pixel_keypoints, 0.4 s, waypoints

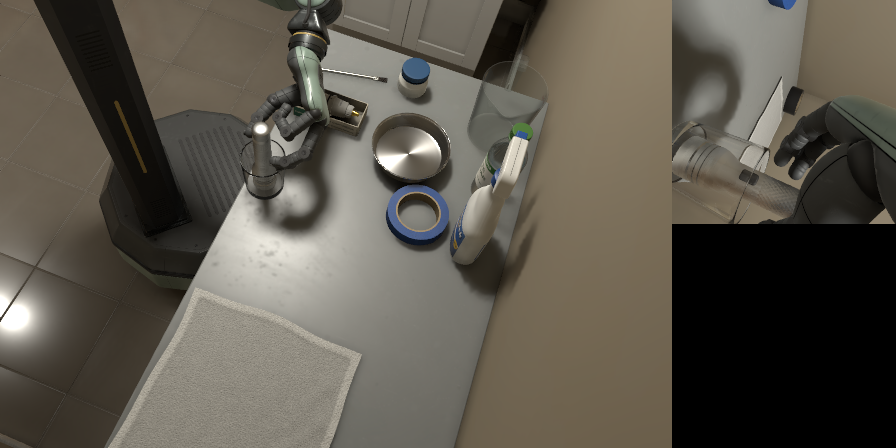R -116 -134 1026, -74 67 5, 64 72 -25, 56, tips 20 19 149, 31 95 150, 8 92 150, -14 48 77. Camera 1849, 6 -44 -90

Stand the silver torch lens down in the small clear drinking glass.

R503275487434321490468376486t500492500i500506500m500508500r500500501
